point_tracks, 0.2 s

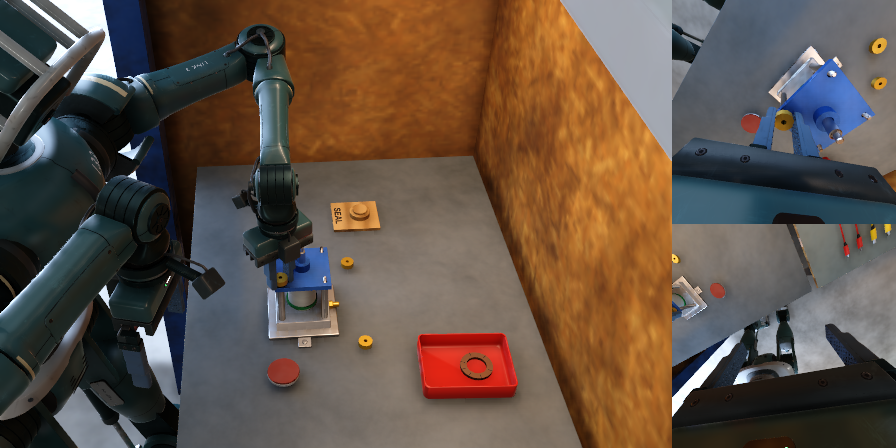R -217 142 957, -2 75 66, -17 65 -74, 110. L -98 95 1365, -2 75 66, 81 -38 45, 23. Base. Camera 1105, 2 -75 -66
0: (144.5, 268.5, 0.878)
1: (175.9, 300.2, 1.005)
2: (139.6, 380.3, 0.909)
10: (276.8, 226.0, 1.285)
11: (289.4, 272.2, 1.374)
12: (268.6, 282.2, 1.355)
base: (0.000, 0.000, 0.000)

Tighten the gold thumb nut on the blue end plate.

0: (144.7, 268.9, 0.878)
1: (176.1, 300.5, 1.005)
2: (139.8, 380.7, 0.908)
10: (277.0, 226.1, 1.284)
11: (284.9, 277.3, 1.363)
12: (273.5, 278.1, 1.361)
